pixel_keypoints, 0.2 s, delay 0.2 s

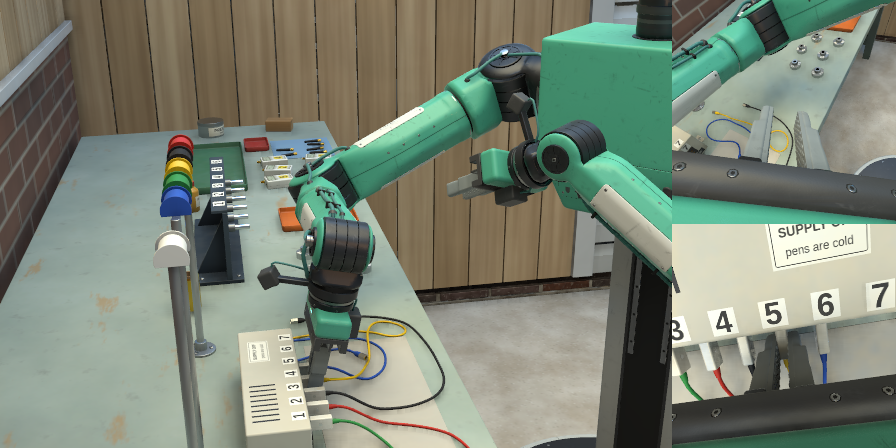R -30 221 1252, -19 92 33, -15 -36 92, 9. L 193 -52 1331, -59 22 77, 80 10 58, 22. Camera 700, -3 -93 -36

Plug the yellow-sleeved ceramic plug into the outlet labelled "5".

R493617501478734503477723497 L681417500632452500612446500
